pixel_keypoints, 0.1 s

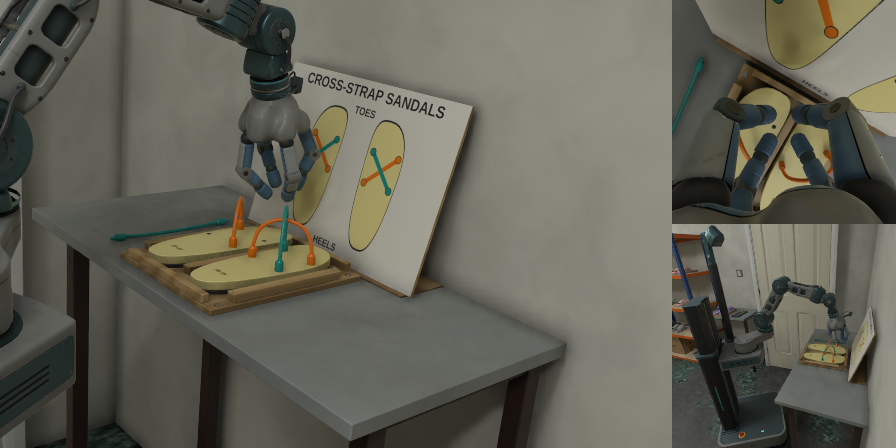R -89 -63 1388, 6 85 52, 43 45 -79, 31, tips 0 -25 157, 26 0 157, 0 25 157, -25 0 157. Base. Camera 490, 10 -95 -30

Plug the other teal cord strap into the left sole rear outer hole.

R406340522420417531427443530i500500500m500500500r500500500 B500500500
